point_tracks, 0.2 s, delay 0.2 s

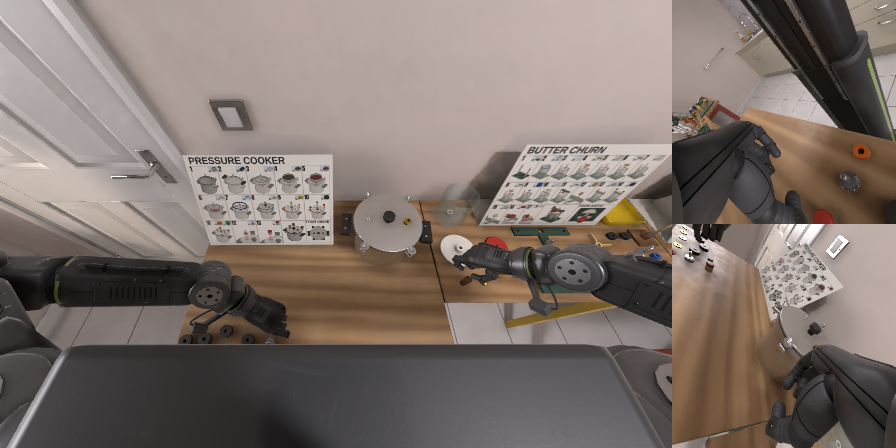R 315 118 541, 0 53 85, -76 -55 35, 8, tips 15 25 91, 14 54 92, 5 36 62, -8 33 55, -18 33 50. L -152 249 549, 1 51 86, -90 -37 23, 27, tips 13 -13 91, 13 -67 92, 5 -37 62, -8 -34 55, -18 -32 50. Base. Head 0 58. Camera 695, 0 -53 -85
0: (495.3, 250.5, 0.440)
1: (470.8, 275.5, 0.536)
2: (459.8, 268.3, 0.546)
3: (0.015, 0.025, 0.091)
4: (0.014, 0.054, 0.092)
5: (0.005, 0.036, 0.062)
6: (-0.008, 0.033, 0.055)
7: (-0.018, 0.033, 0.050)
10: (257.8, 317.3, 0.446)
11: (265.0, 320.2, 0.555)
12: (281.0, 329.2, 0.544)
13: (0.013, -0.013, 0.091)
14: (0.013, -0.067, 0.092)
15: (0.005, -0.037, 0.062)
16: (-0.008, -0.034, 0.055)
17: (-0.018, -0.032, 0.050)
base: (0.000, 0.000, 0.000)
head: (-0.001, 1.012)

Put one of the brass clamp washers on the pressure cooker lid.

0: (495.3, 250.4, 0.440)
1: (471.0, 275.5, 0.536)
2: (459.8, 268.3, 0.546)
6: (-0.009, 0.033, 0.054)
7: (-0.018, 0.033, 0.049)
10: (223.4, 354.3, 0.454)
11: (237.5, 351.0, 0.561)
12: (250.0, 360.3, 0.551)
13: (0.013, -0.017, 0.090)
14: (0.013, -0.062, 0.091)
15: (0.005, -0.037, 0.061)
17: (-0.018, -0.033, 0.050)
